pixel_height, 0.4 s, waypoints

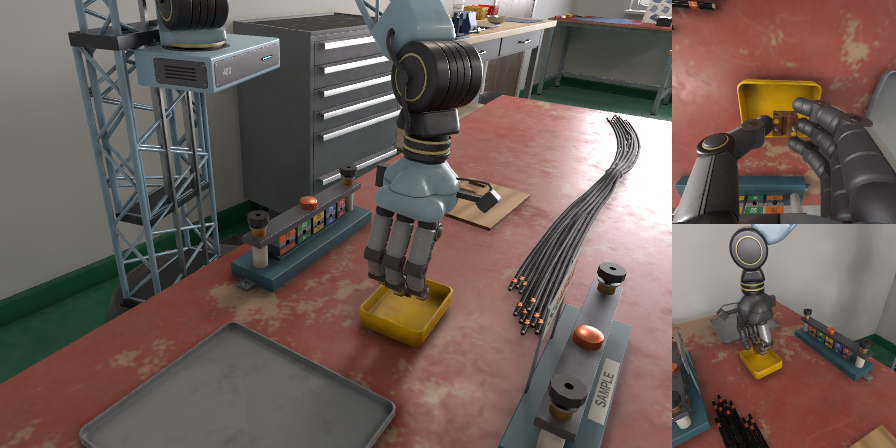R 116 401 613, -3 100 -4, -54 -5 -84, 29, tips 0 -26 176, 30 19 177, 0 27 179, -30 17 177. Camera 477, 1 47 88, 100 -3 0

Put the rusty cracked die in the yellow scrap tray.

R407287049500500500485t500510497i500499500m500489497r500499500
